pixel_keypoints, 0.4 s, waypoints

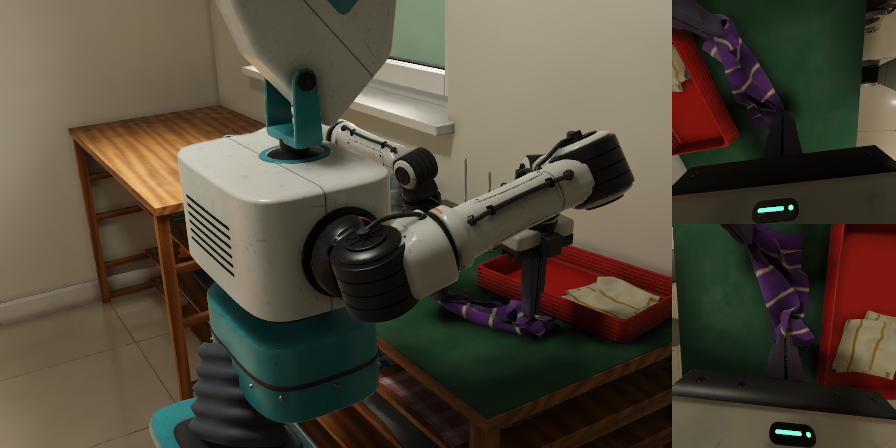R 349 149 1374, 3 90 43, 86 -24 45, 2. L 198 128 1466, 22 87 43, -85 39 -36, 1. Base. Camera 702, -5 -93 -35

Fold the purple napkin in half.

R698533472692628471699624469 L597501502602586500608581499 B500500500
